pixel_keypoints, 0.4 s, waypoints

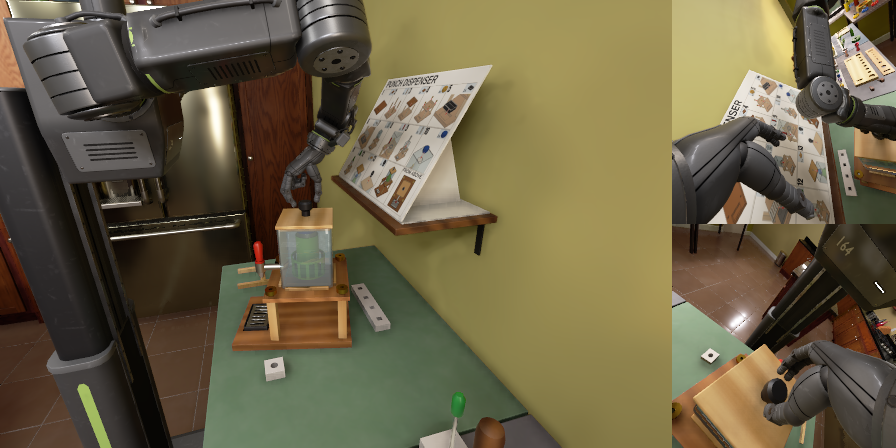R -71 -55 742, 11 92 37, -98 16 -13, 39, tips 13 13 105, 20 65 105, 5 65 105, -8 34 55, -18 33 50. L 4 -315 809, 2 93 36, -73 -23 65, 79, tips 12 7 104, 20 -86 105, 6 -85 105, -8 -33 55, -18 -33 50. Base. Camera 549, -2 -93 -36

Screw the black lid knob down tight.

R460389505476466501461470507t501519496i499490499m500490498r500500498l501500498 L500227501485309503517308498t500499500i500500500m500500500r500500500l500500499 B500500500
